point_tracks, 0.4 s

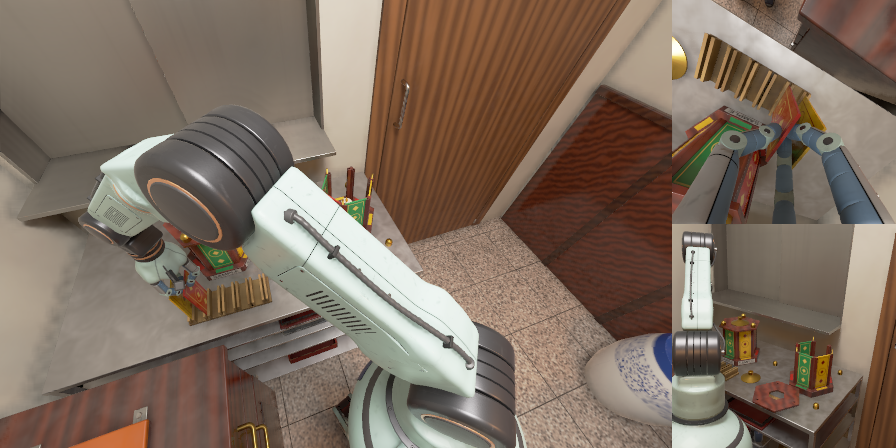R -375 147 652, 1 62 78, -95 24 -18, 5, tips 0 -12 147, 8 5 148, -9 5 148. Base. Head -34 51. Camera 756, 0 -62 -78
0: (156.9, 257.2, 0.559)
1: (188.2, 281.2, 0.655)
2: (177.4, 284.1, 0.650)
3: (0.000, -0.012, 0.147)
4: (0.008, 0.005, 0.148)
5: (-0.009, 0.005, 0.148)
base: (0.000, 0.000, 0.000)
head: (-0.596, 0.898)

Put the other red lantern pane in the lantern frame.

0: (155.7, 256.0, 0.555)
1: (186.2, 280.6, 0.651)
2: (177.6, 282.9, 0.647)
3: (0.000, 0.002, 0.140)
4: (-0.009, -0.005, 0.136)
5: (0.007, -0.004, 0.137)
head: (-0.594, 0.898)
